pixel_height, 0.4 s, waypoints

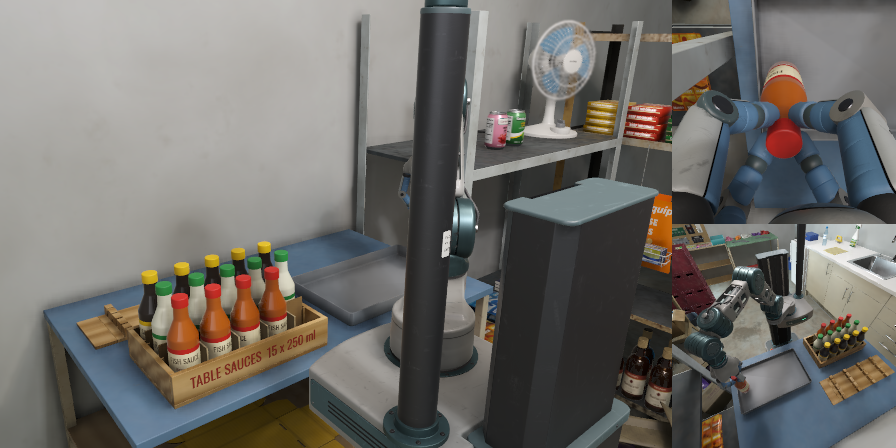R 236 432 1413, 0 100 1, -100 0 9, 19, tips 0 -19 156, 19 0 156, 0 19 156, -19 0 156. Base. Camera 613, 0 32 95, 100 -1 0

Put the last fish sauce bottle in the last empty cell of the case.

R415184255500500500485t500523486i465500476m500466476r534500477 B500500500
